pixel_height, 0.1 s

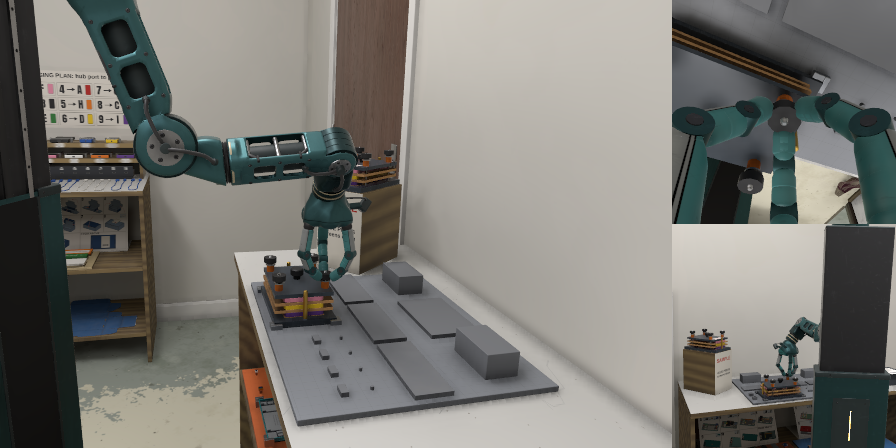R -11 325 950, -1 100 0, 14 0 -99, 18, tips 0 -18 152, 16 9 152, -14 8 152. Base. Camera 425, 1 24 97, 100 -3 0

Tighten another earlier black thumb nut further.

R324271099499553499485t500524486i471482479m526484481 B500500500
